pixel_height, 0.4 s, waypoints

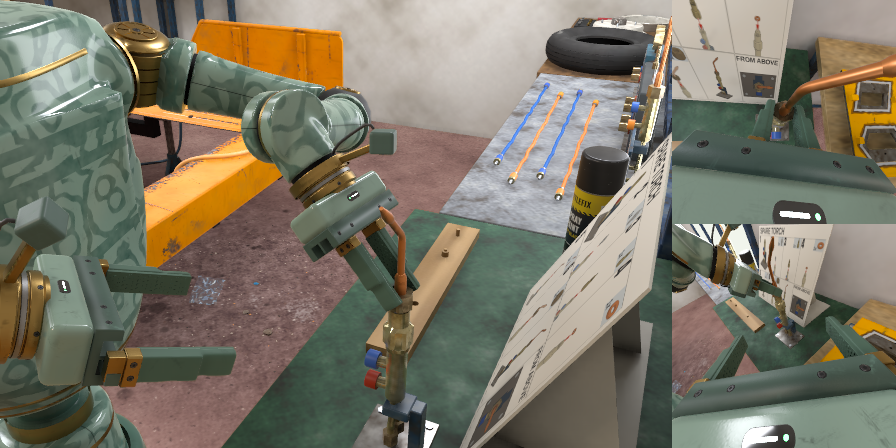R -121 315 415, 82 37 44, 47 0 -88, 110. L 61 371 535, 56 71 -43, -60 -1 -80, 26. Base. Camera 602, 0 48 88, 100 1 0

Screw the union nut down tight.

R194320286500500500500 L396289231500507500497 B500500499
